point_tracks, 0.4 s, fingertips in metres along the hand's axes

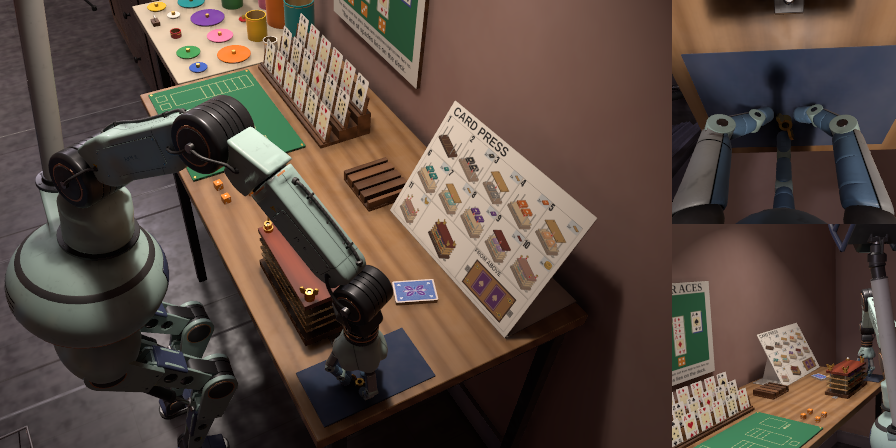R 42 290 1211, 0 71 71, 100 7 -7, 28, tips 0 -22 147, 19 10 146, -19 11 146. Base. Camera 1079, 0 -71 -71
0: (359.3, 341.9, 1.126)
1: (344.7, 378.1, 1.212)
2: (370.3, 380.2, 1.209)
3 thumb: (0.000, -0.022, 0.147)
4 index: (0.019, 0.010, 0.146)
5 middle: (-0.019, 0.011, 0.146)
base: (0.000, 0.000, 0.000)

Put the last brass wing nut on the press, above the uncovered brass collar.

0: (359.4, 342.2, 1.126)
1: (347.5, 378.6, 1.212)
2: (367.5, 380.3, 1.210)
3 thumb: (0.000, -0.016, 0.147)
4 index: (0.015, 0.008, 0.146)
5 middle: (-0.015, 0.009, 0.146)
